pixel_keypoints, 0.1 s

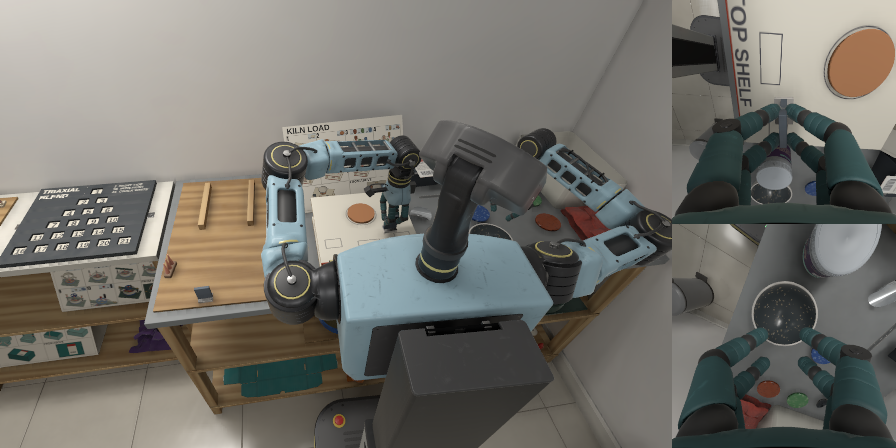R 492 -42 1071, -2 70 71, -63 -56 53, 32, tips 19 -24 131, 19 24 131, -19 24 131, -19 -24 131. L 159 -16 1057, -3 71 71, -21 -70 69, 3, tips 19 8 131, 19 -11 131, -19 -10 131, -19 9 131. Base. Camera 918, 2 -70 -72

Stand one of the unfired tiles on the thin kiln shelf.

R683428500674483502660471498t500500500i500500500r500499501 L576449511567494508569499513t500492497i500513494m500513494r500488494 B500500500
